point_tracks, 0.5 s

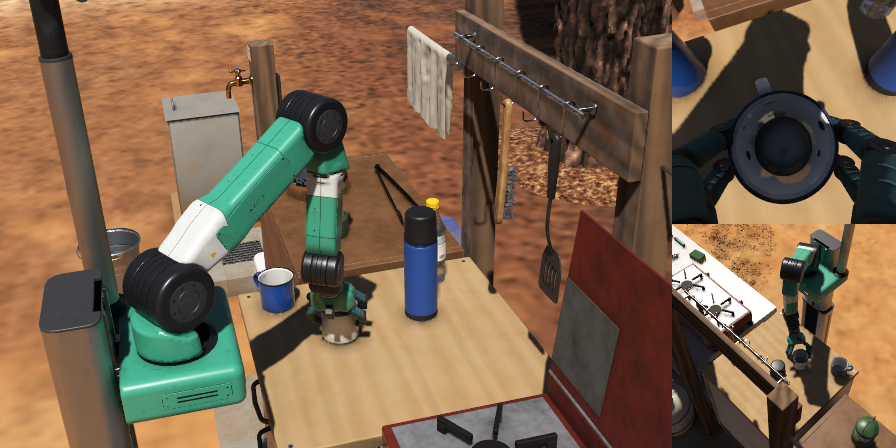R 8 199 1862, 14 46 88, 99 3 -17, 70, tips 19 -45 146, 18 42 146, -18 43 147, -18 -44 146. Camera 1072, -5 -89 -45
0: (331.1, 291.9, 1.757)
1: (318.8, 311.8, 1.870)
2: (358.8, 313.6, 1.855)
3: (0.019, -0.045, 0.146)
4: (0.018, 0.042, 0.146)
5: (-0.018, 0.043, 0.147)
6: (-0.018, -0.044, 0.146)

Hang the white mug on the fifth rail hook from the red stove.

0: (329.8, 270.4, 1.733)
1: (320.7, 291.9, 1.845)
2: (354.5, 293.3, 1.833)
3: (0.018, -0.030, 0.145)
4: (0.018, 0.015, 0.141)
5: (-0.018, 0.016, 0.142)
6: (-0.018, -0.018, 0.142)
